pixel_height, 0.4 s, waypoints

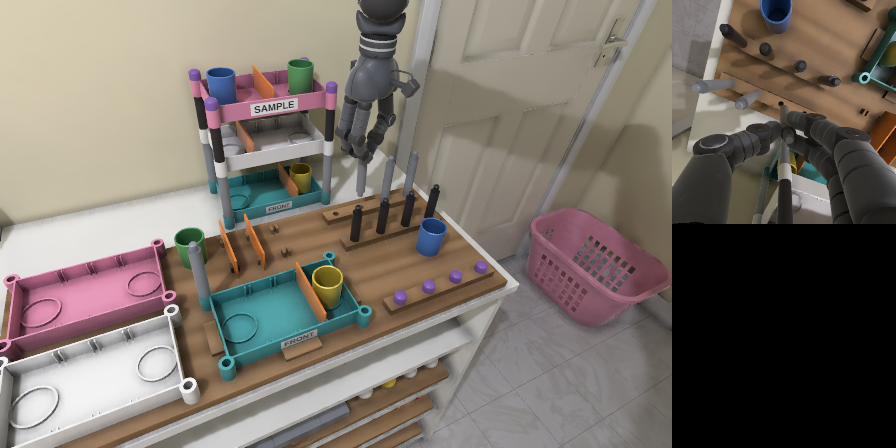R 81 395 679, 1 100 0, -70 0 -72, 3, tips 0 -13 175, 15 11 177, -15 14 178. Base. Camera 577, 4 66 75, 100 -6 0

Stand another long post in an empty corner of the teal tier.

R337155194500500500497t500516493i500489496m500484493 B500500500
